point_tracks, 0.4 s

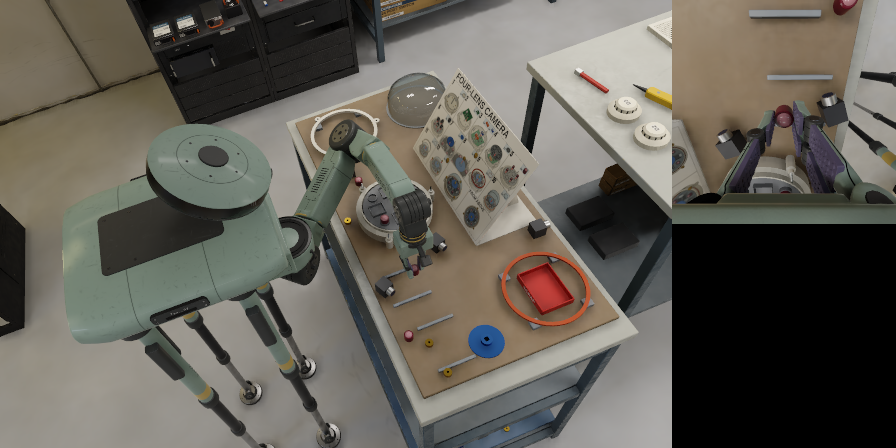R 203 110 1404, 14 59 79, -94 34 -9, 22. Base. Camera 1312, -14 -59 -80
0: (412.1, 238.9, 1.309)
1: (420.8, 262.4, 1.406)
2: (405.8, 268.1, 1.402)
base: (0.000, 0.000, 0.000)

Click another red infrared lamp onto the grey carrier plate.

0: (412.4, 204.7, 1.359)
1: (419.4, 230.1, 1.456)
2: (407.6, 234.5, 1.453)
